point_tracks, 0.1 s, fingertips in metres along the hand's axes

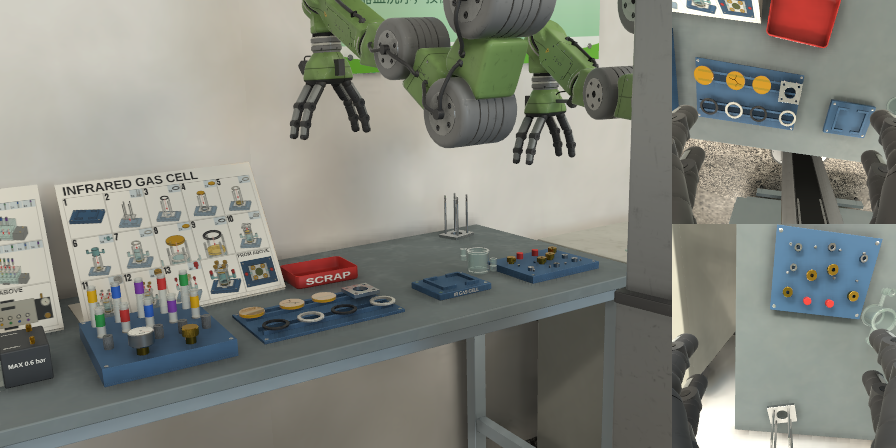R 478 -159 1653, 5 98 21, -81 16 -56, 126, tips 18 -74 147, 18 74 147, -18 74 147, -18 -74 147. L -10 -188 1429, 5 98 21, 81 -16 56, 126, tips 18 74 147, 18 -74 147, -18 -74 147, -18 74 147. Base. Camera 467, -5 -98 -21
0: (544.1, 100.9, 1.628)
1: (564.0, 150.4, 1.694)
2: (522.3, 157.4, 1.613)
3 thumb: (0.018, -0.074, 0.147)
4 index: (0.018, 0.074, 0.147)
5 middle: (-0.018, 0.074, 0.147)
6 ring: (-0.018, -0.074, 0.147)
10: (326.5, 66.3, 1.404)
11: (359.2, 124.9, 1.470)
12: (298.8, 131.6, 1.389)
13 thumb: (0.018, 0.074, 0.147)
14 index: (0.018, -0.074, 0.147)
15 middle: (-0.018, -0.074, 0.147)
16 ring: (-0.018, 0.074, 0.147)
base: (0.000, 0.000, 0.000)

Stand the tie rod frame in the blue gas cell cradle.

0: (544.2, 100.6, 1.626)
1: (564.1, 150.1, 1.693)
2: (522.4, 157.3, 1.611)
10: (326.4, 66.1, 1.403)
11: (359.1, 124.6, 1.469)
12: (298.7, 131.5, 1.387)
base: (0.039, -0.030, 0.045)
